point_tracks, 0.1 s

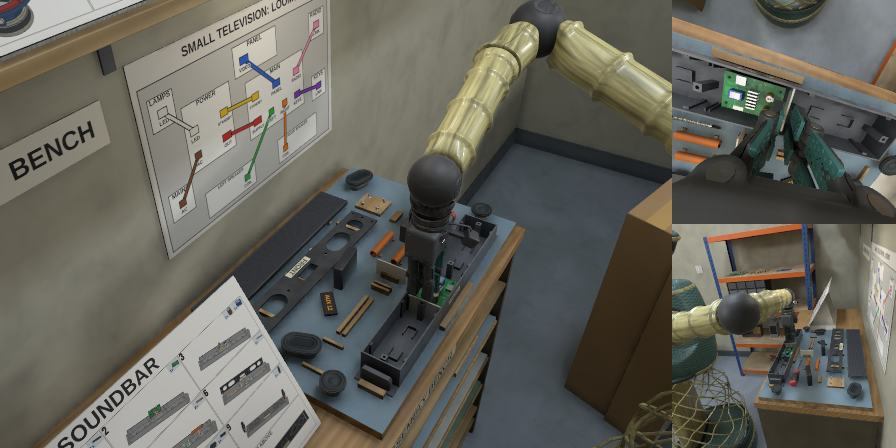R 162 112 1135, 1 79 61, -53 52 -67, 12. Base. Camera 897, -1 -78 -62
0: (427.8, 232.9, 1.062)
1: (426.1, 278.4, 1.146)
2: (418.6, 288.6, 1.125)
base: (0.000, 0.000, 0.000)

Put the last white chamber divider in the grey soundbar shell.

0: (414.6, 217.0, 1.083)
1: (414.7, 261.8, 1.169)
2: (405.7, 273.4, 1.144)
